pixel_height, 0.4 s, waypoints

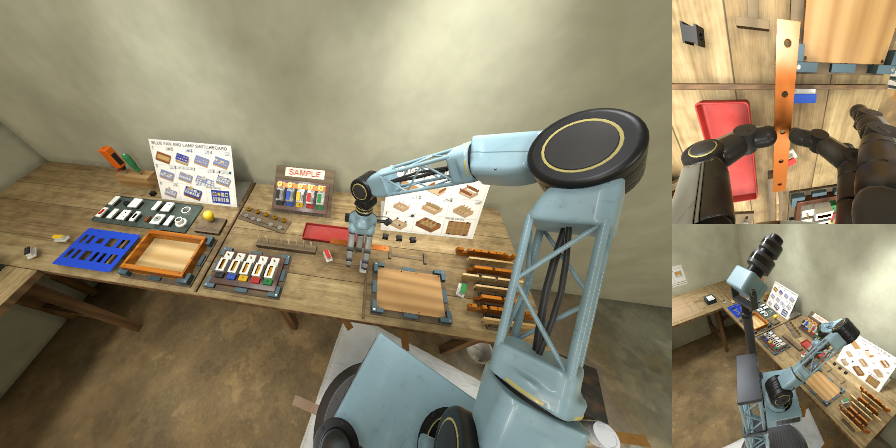R 94 762 487, -2 99 -16, -17 -16 -97, 14, tips 0 -21 158, 30 95 177, 0 16 161, -30 94 176. Base. Head 35 52. Camera 865, 0 79 61, 100 0 0

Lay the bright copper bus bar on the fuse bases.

R321244103498499500487t500505498i500500500m500491495r500500500 B500500500 E499500
